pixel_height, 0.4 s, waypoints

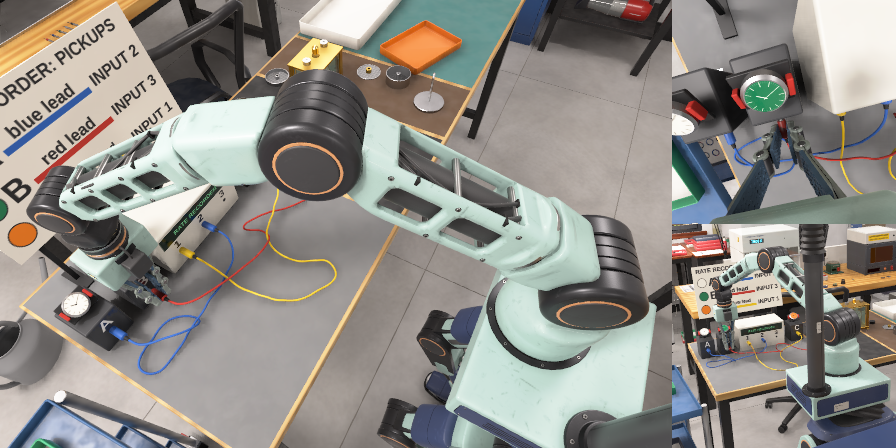R -347 686 313, 1 100 1, 49 -1 87, 12. Base. Camera 745, -2 83 55, 100 3 0

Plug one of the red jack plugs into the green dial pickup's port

R151288057500500500488 B500500500
